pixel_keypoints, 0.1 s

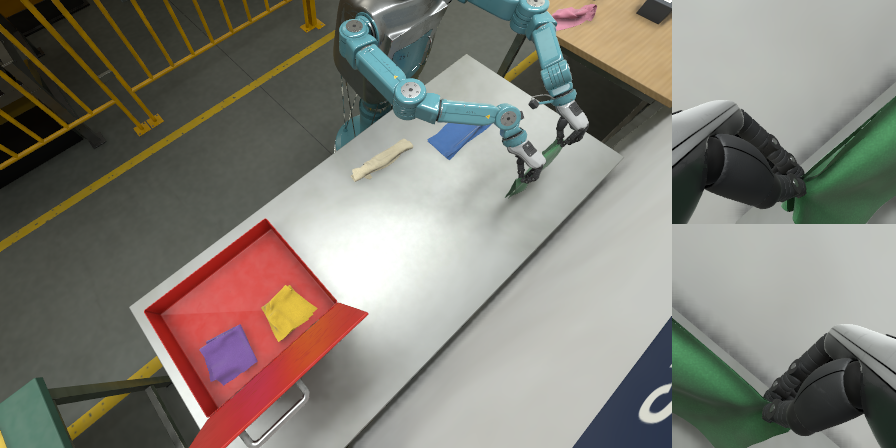R 606 -151 1008, 21 56 80, 61 57 -56, 0, tips 15 38 125, 22 50 125, 5 49 125. L 763 -274 1052, 21 56 80, -60 -57 56, 0, tips 16 -38 125, 22 -49 125, 6 -49 125. Base. Camera 1039, -4 -39 -92

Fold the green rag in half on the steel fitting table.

R697387499683426499689431499t504531485i497480490m500492495 L740332500722375500728379499t503467484i497521489m499509495 B500500500
